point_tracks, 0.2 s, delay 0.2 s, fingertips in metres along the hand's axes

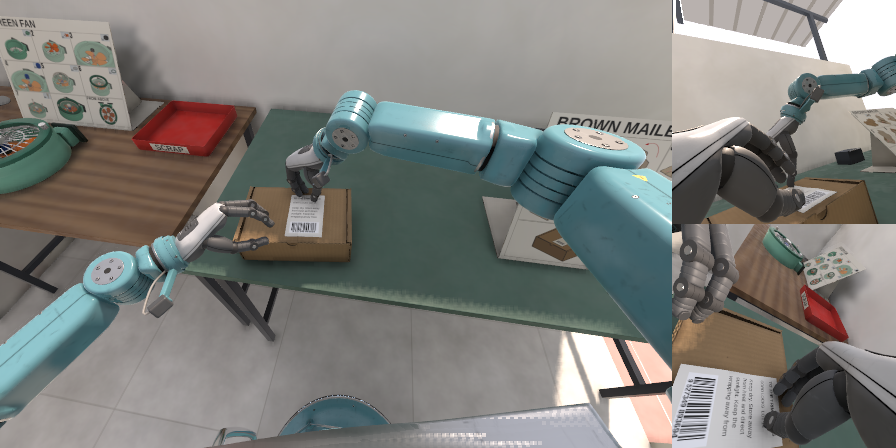R -62 -67 573, 3 63 78, -80 -45 39, 21, tips 15 31 124, 21 69 127, 4 65 127. L -133 13 477, 82 13 56, -26 95 16, 19, tips 15 -30 124, 21 -64 125, 4 -64 125. Base. Camera 511, 0 -60 -80
0: (299.6, 146.5, 0.480)
1: (314.1, 196.6, 0.565)
2: (300.1, 189.1, 0.581)
3 thumb: (0.015, 0.031, 0.124)
4 index: (0.021, 0.069, 0.127)
5 middle: (0.004, 0.065, 0.127)
10: (189.1, 221.8, 0.409)
11: (260.5, 240.3, 0.480)
12: (265.0, 220.1, 0.474)
13 thumb: (0.015, -0.030, 0.124)
14 index: (0.021, -0.064, 0.125)
15 middle: (0.004, -0.064, 0.125)
base: (0.000, 0.000, 0.000)

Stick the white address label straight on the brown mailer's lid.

0: (298.3, 158.8, 0.456)
1: (311.3, 207.9, 0.545)
2: (298.2, 200.2, 0.558)
4 index: (0.021, 0.063, 0.125)
5 middle: (0.004, 0.063, 0.125)
10: (131.0, 201.9, 0.385)
11: (212.5, 227.0, 0.464)
12: (218.3, 206.2, 0.458)
13 thumb: (0.016, -0.029, 0.124)
